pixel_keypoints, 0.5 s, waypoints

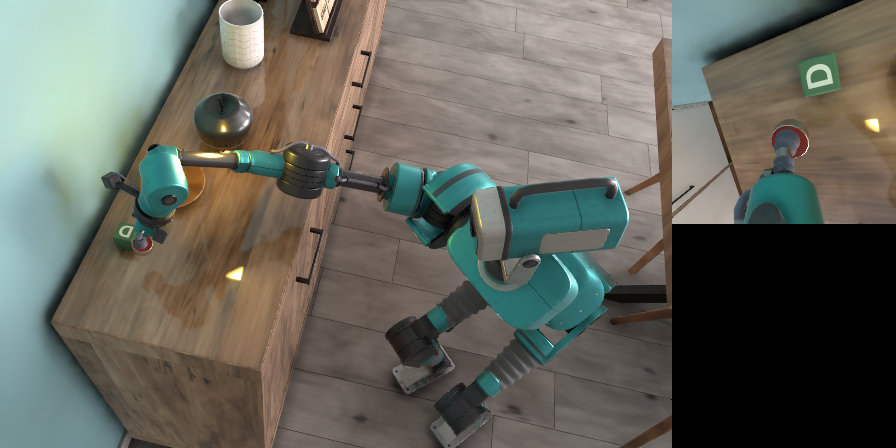R -370 40 1148, -46 58 67, 21 -67 72, 0. Camera 1898, 8 -55 -83

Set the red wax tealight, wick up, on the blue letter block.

R330364530315429535322420534
